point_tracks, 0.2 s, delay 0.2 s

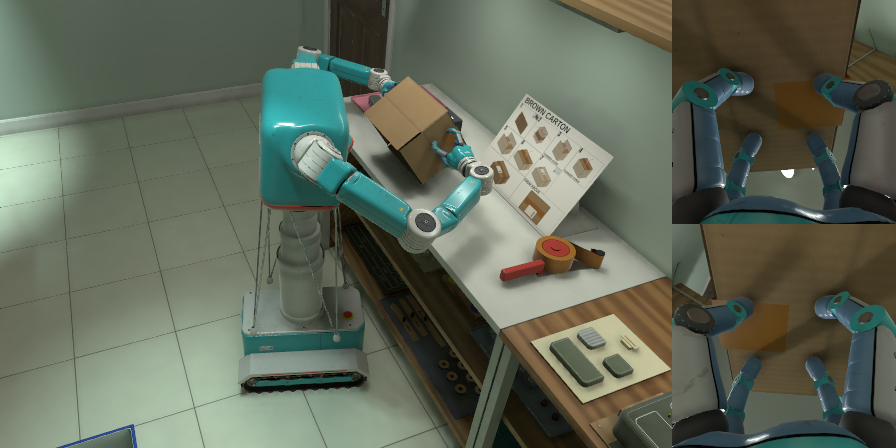R 346 -252 1853, -33 -59 73, -93 8 -35, 65, tips 0 -40 123, 41 0 123, 0 38 123, -40 0 123. L 241 -426 2066, 40 55 -73, 91 -12 40, 65, tips 0 40 123, 40 0 123, 0 -39 123, -39 0 123. Base. Camera 1112, 2 -79 -61
0: (464.1, 162.4, 1.765)
1: (457.0, 142.1, 1.868)
2: (433.6, 143.0, 1.838)
3: (0.000, -0.040, 0.123)
4: (0.041, 0.000, 0.123)
5: (0.000, 0.038, 0.123)
6: (-0.040, 0.000, 0.123)
10: (388.0, 88.0, 2.154)
11: (414.2, 100.8, 2.083)
12: (393.2, 101.7, 2.049)
13: (0.000, 0.040, 0.123)
14: (0.040, 0.000, 0.123)
15: (0.000, -0.039, 0.123)
16: (-0.039, 0.000, 0.123)
base: (0.000, 0.000, 0.000)

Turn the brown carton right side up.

0: (462.6, 163.6, 1.769)
1: (456.4, 147.1, 1.880)
2: (434.7, 139.7, 1.836)
4: (0.038, 0.000, 0.124)
5: (0.000, 0.043, 0.124)
10: (388.5, 89.6, 2.154)
11: (414.5, 105.8, 2.093)
12: (396.0, 100.0, 2.043)
13: (0.000, 0.041, 0.123)
15: (0.000, -0.041, 0.123)
16: (-0.040, 0.000, 0.123)
